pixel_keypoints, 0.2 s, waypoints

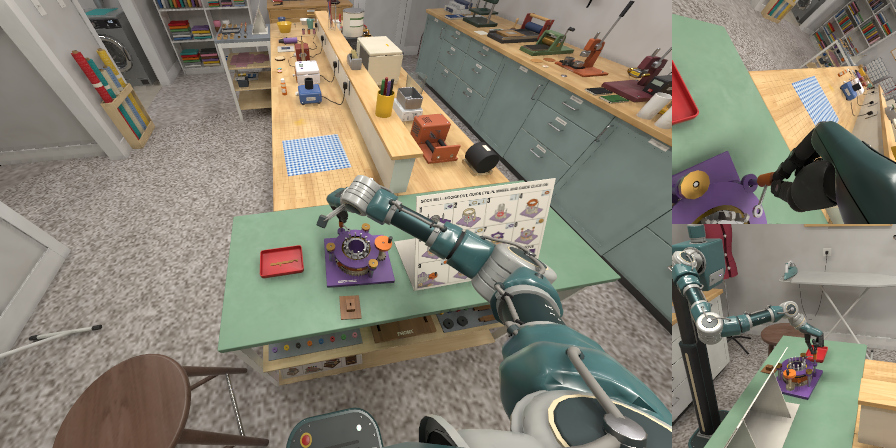R 18 -20 774, 16 53 83, -56 -64 52, 0, tips 14 38 125, 18 49 125, 6 44 74, -10 41 65, -21 40 59. Base. Head -10 50. Camera 730, 0 -64 -77

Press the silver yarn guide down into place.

R498459515506497513504491513t500504499i500502500m500500499l500500500 B500500501 E500500
